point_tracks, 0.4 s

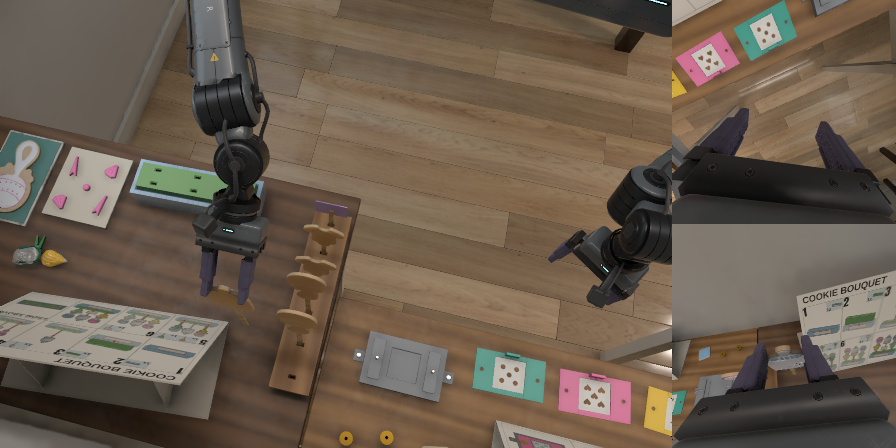R -171 102 894, -18 93 32, -97 -21 8, 47. L 424 91 1009, -11 35 93, -67 -72 19, 94. Base. Camera 1194, 1 -36 -93
0: (233.8, 216.3, 0.856)
1: (245.2, 294.0, 0.891)
2: (203.3, 284.4, 0.896)
10: (617.6, 254.5, 0.897)
11: (554.3, 251.5, 1.019)
12: (603.4, 299.7, 0.998)
base: (0.000, 0.000, 0.000)

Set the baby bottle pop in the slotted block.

0: (205.0, 160.4, 0.882)
1: (215.2, 237.2, 0.919)
2: (179.7, 229.6, 0.923)
10: (617.5, 254.6, 0.897)
11: (554.2, 251.6, 1.020)
12: (603.3, 299.7, 0.998)
